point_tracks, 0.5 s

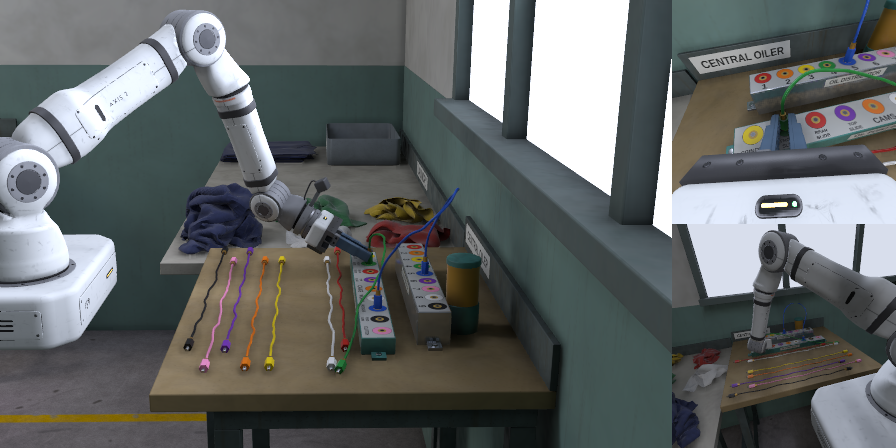R 60 61 1677, 87 49 -1, -16 27 -95, 11. Camera 1420, 0 -96 -27
0: (313.1, 224.0, 1.678)
1: (365.0, 250.2, 1.692)
2: (363.1, 254.8, 1.662)

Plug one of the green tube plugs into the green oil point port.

0: (314.1, 222.7, 1.676)
1: (365.0, 251.0, 1.687)
2: (363.9, 253.9, 1.668)
